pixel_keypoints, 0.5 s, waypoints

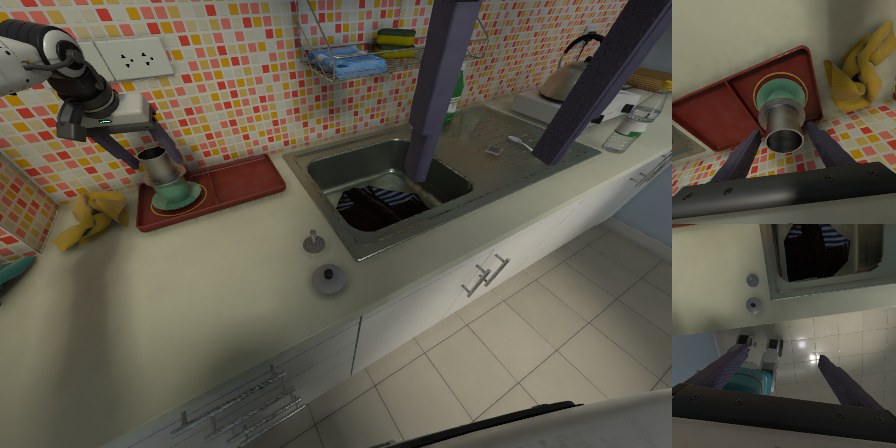R 140 -64 224, 0 70 72, 98 -14 14, 128. L -430 -153 575, -11 34 94, -97 18 -18, 85. Base. Head -12 46. Camera 431, 0 -70 -72

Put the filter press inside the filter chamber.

R742128500 L256308362276382389330373392 E500500
